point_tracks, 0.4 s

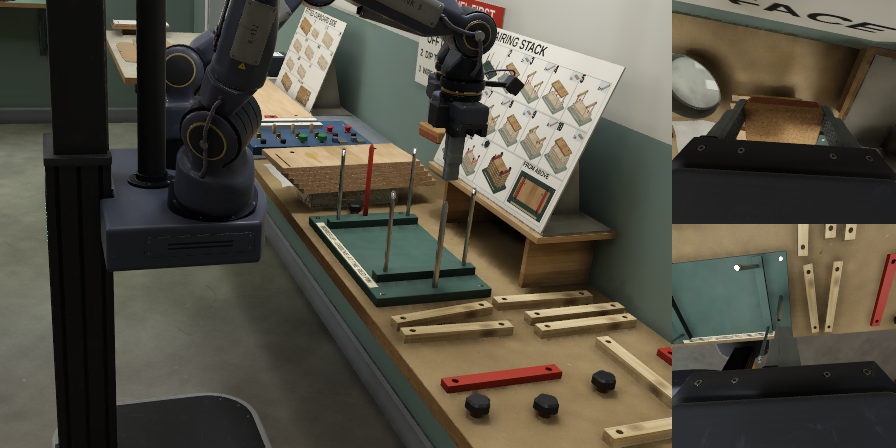R 185 -84 1307, -7 93 36, 32 37 -87, 0. L 241 -210 1831, -7 93 36, 40 36 -84, 89. Base. Camera 606, 8 -93 -36
0: (459.5, 97.6, 1.264)
1: (447.2, 169.2, 1.316)
2: (452.7, 173.0, 1.298)
10: (448.6, 77.1, 1.788)
11: (454.6, 136.5, 1.785)
12: (430.0, 123.9, 1.878)
base: (0.000, 0.000, 0.000)

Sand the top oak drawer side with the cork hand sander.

0: (459.7, 97.8, 1.264)
1: (447.3, 169.3, 1.316)
2: (452.8, 173.2, 1.298)
10: (455.7, 103.7, 1.808)
11: (460.5, 161.8, 1.809)
12: (438.0, 149.2, 1.893)
